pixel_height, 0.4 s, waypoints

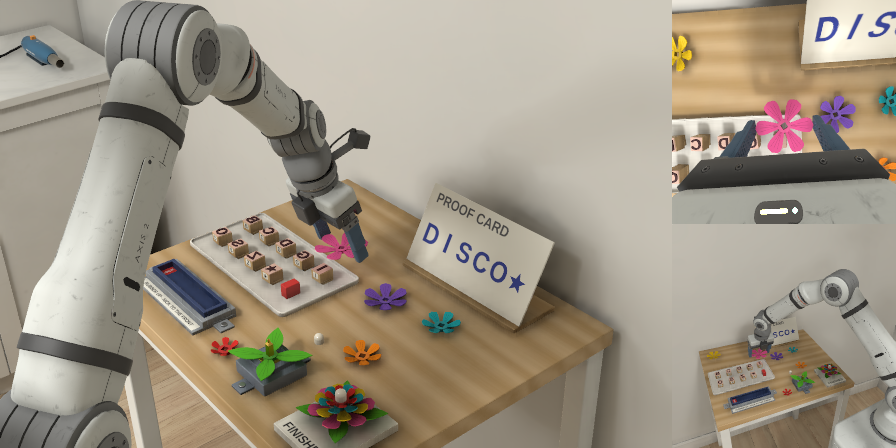R -23 743 1232, 24 95 20, 63 0 -78, 81. Base. Camera 810, -2 50 87, 100 4 0

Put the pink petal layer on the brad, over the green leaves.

R319261078500463500499 B500500500
